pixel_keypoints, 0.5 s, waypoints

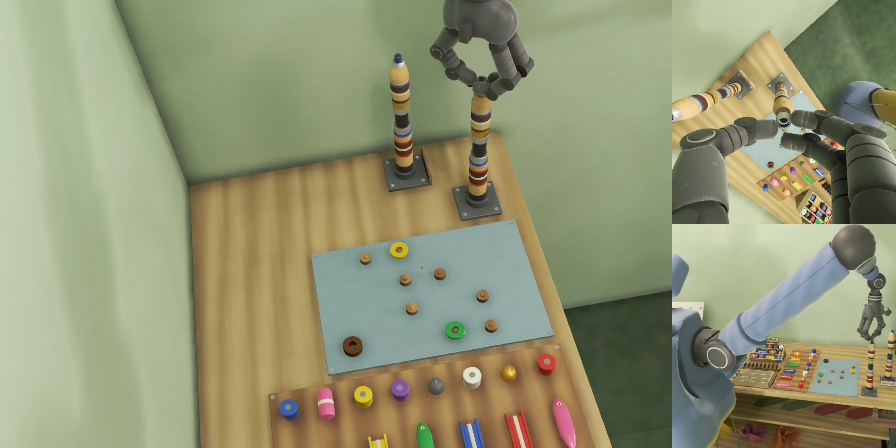R 222 -213 1284, 14 61 78, 82 37 -44, 8, tips 0 -19 159, 15 17 161, -15 7 159. Base. Camera 1220, -11 -59 -80

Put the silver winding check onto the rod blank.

R640204504636294503647299505t500503498i500493497m500501500 B500500500
